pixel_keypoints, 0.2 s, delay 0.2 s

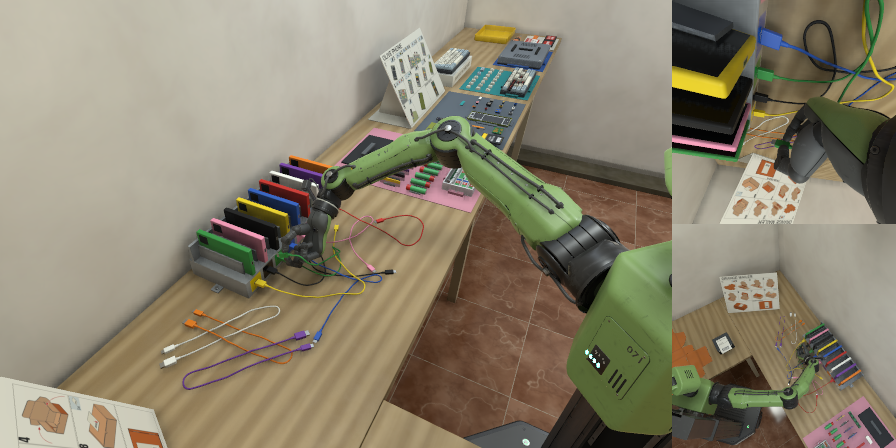R -122 75 994, -70 44 -56, 19 87 45, 1, tips 19 36 106, 18 59 107, 7 45 63, -10 43 55. Base. Camera 789, -2 -78 -63

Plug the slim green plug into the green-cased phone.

R484511502447542503448550500t500505498i501495497m500500500r500501499 B500500522
